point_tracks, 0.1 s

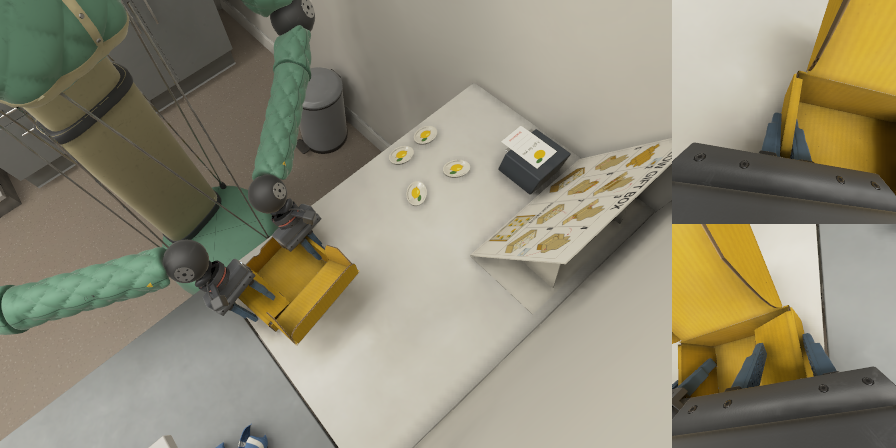R -174 190 927, 62 55 56, -62 78 -8, 52. L -43 72 1014, 54 67 50, -65 72 -26, 9. Base. Camera 967, -10 -42 -90
0: (219.4, 280.5, 0.860)
1: (269.8, 292.4, 0.930)
2: (250.2, 317.2, 0.924)
10: (289.9, 219.4, 0.953)
11: (314.4, 255.7, 1.010)
12: (322.0, 247.2, 1.018)
base: (0.000, 0.000, 0.000)

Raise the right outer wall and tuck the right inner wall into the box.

0: (226.4, 276.4, 0.879)
1: (271.8, 296.2, 0.945)
2: (253.0, 317.5, 0.930)
10: (289.0, 219.8, 0.960)
11: (314.2, 256.3, 1.013)
12: (321.4, 248.3, 1.020)
